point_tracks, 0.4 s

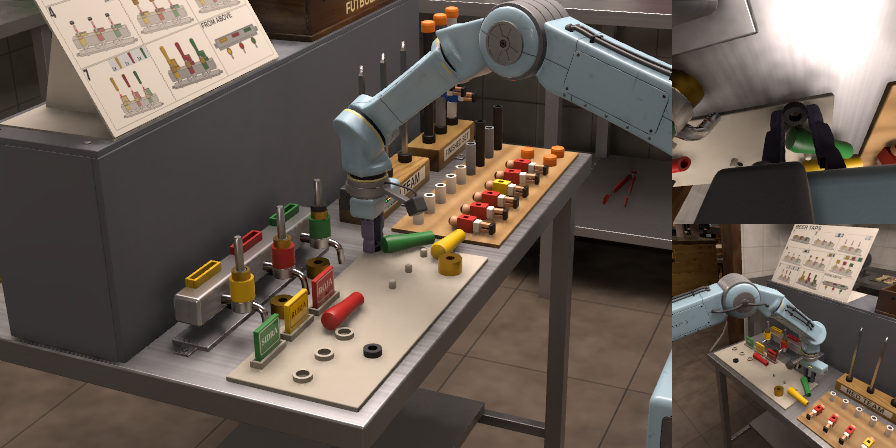R 54 31 1755, 5 92 39, 44 -37 82, 23. Base. Camera 741, -4 -92 -39
0: (366.6, 171.9, 1.708)
1: (363.5, 248.0, 1.737)
2: (374.9, 237.5, 1.772)
base: (0.000, 0.000, 0.000)

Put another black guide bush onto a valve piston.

0: (363.2, 137.8, 1.667)
1: (360.8, 215.6, 1.699)
2: (371.0, 206.8, 1.730)
